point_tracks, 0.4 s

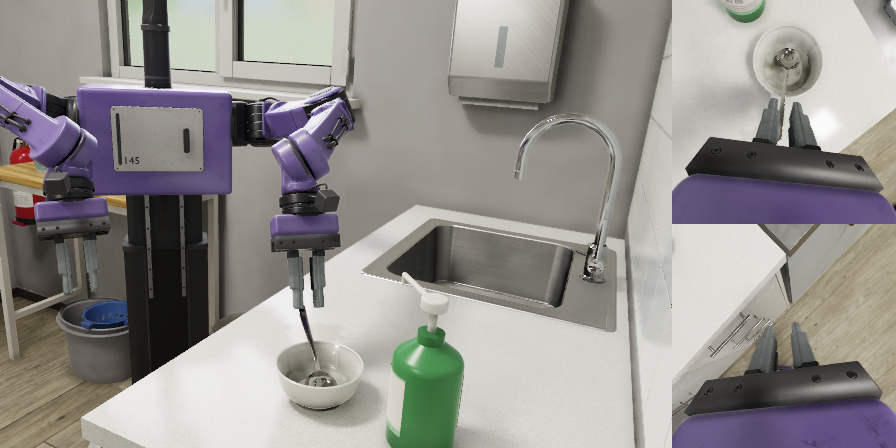R -371 88 788, 18 98 -12, -88 10 -46, 23. L -40 110 785, 6 99 -12, -97 3 -26, 19. Camera 1348, 5 -96 -29
0: (70.1, 203.6, 0.803)
1: (96.0, 281.5, 0.798)
2: (63.3, 286.1, 0.778)
10: (302.8, 217.1, 0.800)
11: (294.1, 299.9, 0.780)
12: (320.3, 298.1, 0.790)

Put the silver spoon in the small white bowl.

0: (70.3, 203.4, 0.803)
1: (96.2, 281.2, 0.798)
2: (63.5, 285.8, 0.778)
10: (300.6, 171.5, 0.812)
11: (292.0, 251.8, 0.792)
12: (317.8, 250.8, 0.802)
